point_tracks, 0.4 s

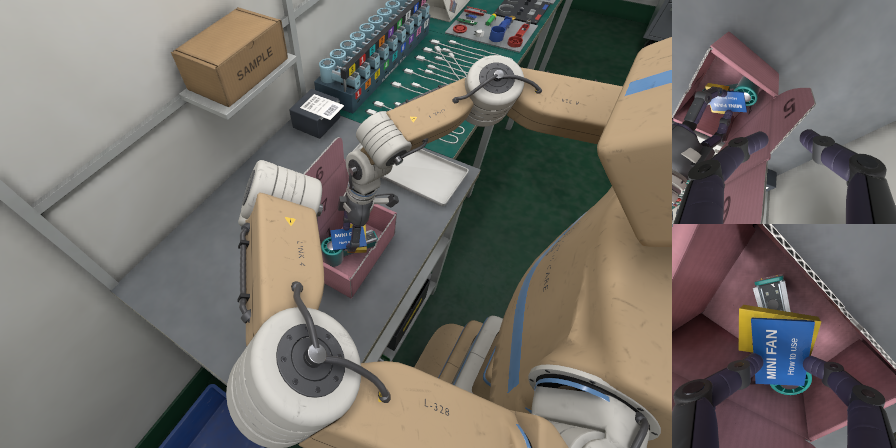R 29 27 916, -14 59 79, 12 80 -58, 38, tips 0 -28 145, 0 26 146. L -91 25 742, -1 20 98, -98 21 -6, 30, tips 0 23 146, 0 -23 147. Base. Camera 1644, -7 -58 -81
0: (356.9, 201.9, 0.821)
1: (345.8, 224.6, 0.933)
2: (349.2, 244.9, 0.899)
3: (0.000, -0.028, 0.145)
4: (0.000, 0.026, 0.146)
10: (278.9, 223.7, 0.624)
11: (274.0, 239.0, 0.741)
12: (299.8, 233.4, 0.743)
13: (0.000, 0.023, 0.146)
14: (0.000, -0.023, 0.147)
base: (0.000, 0.000, 0.000)

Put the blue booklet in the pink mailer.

0: (356.7, 201.8, 0.821)
1: (345.3, 222.2, 0.937)
2: (349.4, 247.3, 0.895)
3: (0.000, -0.035, 0.147)
4: (0.000, 0.035, 0.147)
10: (278.8, 223.8, 0.624)
11: (273.8, 239.2, 0.740)
12: (299.8, 233.5, 0.743)
14: (0.000, -0.023, 0.146)
base: (0.000, 0.000, -0.001)
